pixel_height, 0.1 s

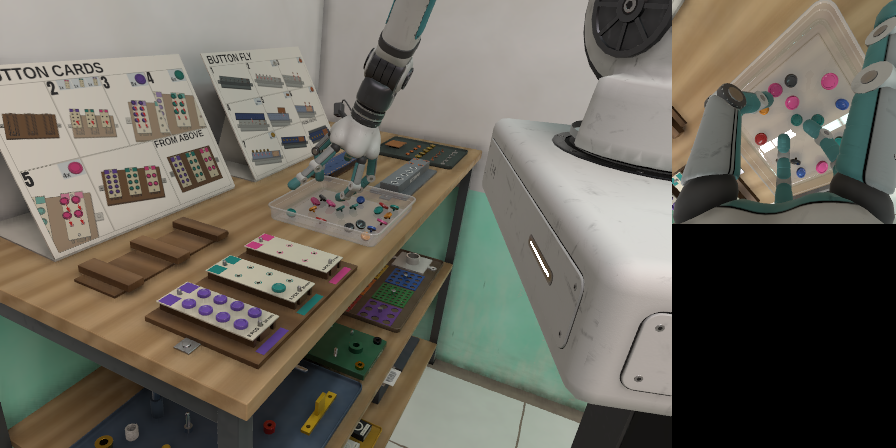R 24 336 939, -30 94 16, 82 34 -45, 52, tips 0 -34 146, 113 -37 129, 20 27 146, -20 27 146, -109 -35 132. Base. Camera 393, 3 41 91, 100 -8 0

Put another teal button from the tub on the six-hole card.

R334187050501500500501t500500499i500500500m499501500r500500500l495498495
